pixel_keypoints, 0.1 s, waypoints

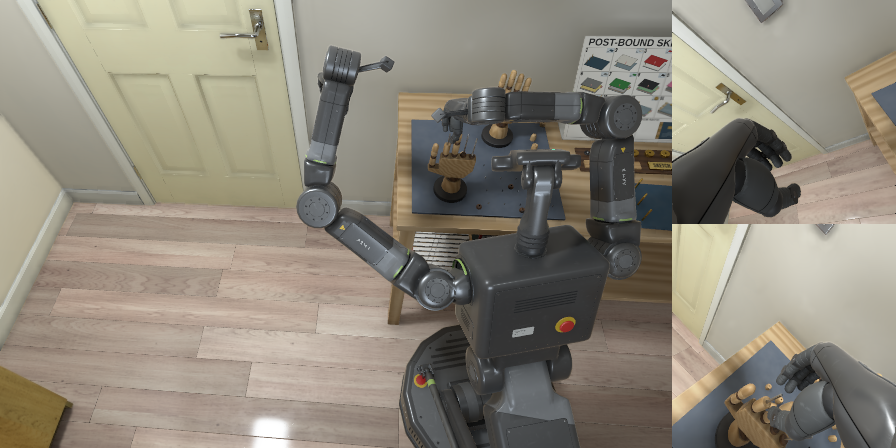R 299 -236 1228, 2 52 85, -17 -84 52, 27, tips 15 26 124, 21 69 126, 4 66 125, -13 79 122, -28 81 109. L 18 -305 1194, 4 56 83, 16 81 -56, 29, tips 15 -25 124, 21 -69 125, 4 -69 125, -12 -70 122, -28 -72 109. Base. Camera 1917, -4 -56 -83

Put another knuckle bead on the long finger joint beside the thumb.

R628301482621366481615342485t499498500i500501500m500503500r500500500l500500500 L504260500508332498504309502t500500500i500499501m500500500r500500500l500500500 B500500500
